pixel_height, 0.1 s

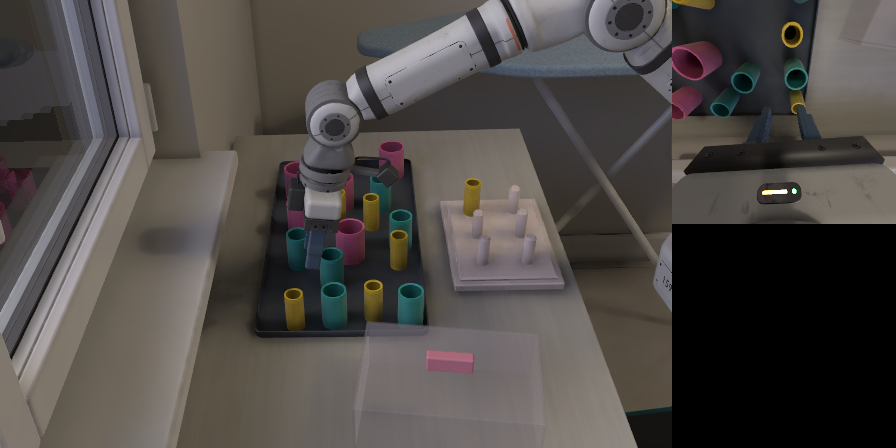R -59 698 936, -17 99 -1, 6 1 -100, 36. Camera 821, -2 57 82, 100 4 0

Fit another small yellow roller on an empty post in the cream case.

R295268107499497501500
